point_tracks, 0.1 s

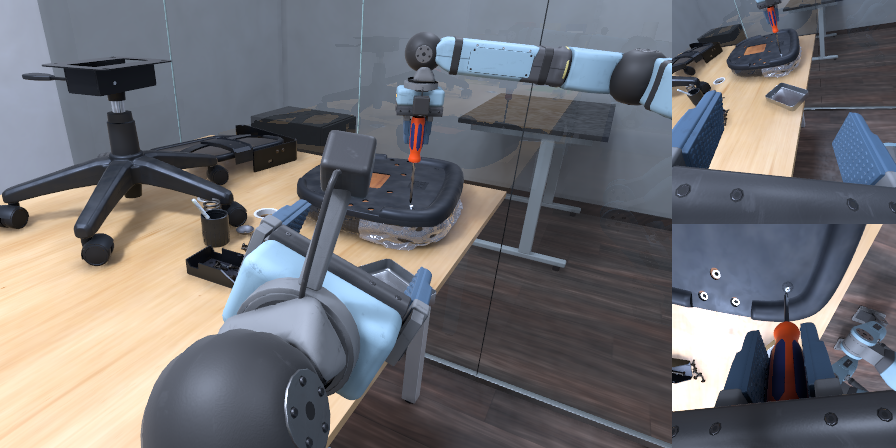R 174 -190 1015, -2 90 44, 100 4 -5, 29. L 12 27 353, 31 -33 89, 86 49 -12, 94. Camera 492, 2 -91 -42
0: (420.4, 78.5, 0.963)
1: (403.6, 135.2, 1.017)
2: (426.4, 135.9, 1.014)
10: (287.3, 349.6, 0.246)
11: (416.9, 297.2, 0.347)
12: (286.2, 222.0, 0.360)

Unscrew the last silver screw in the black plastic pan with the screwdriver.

0: (422.6, 78.8, 0.962)
1: (409.1, 134.6, 1.023)
2: (426.4, 137.2, 1.006)
10: (287.7, 349.7, 0.246)
11: (417.1, 297.3, 0.347)
12: (286.3, 222.1, 0.360)
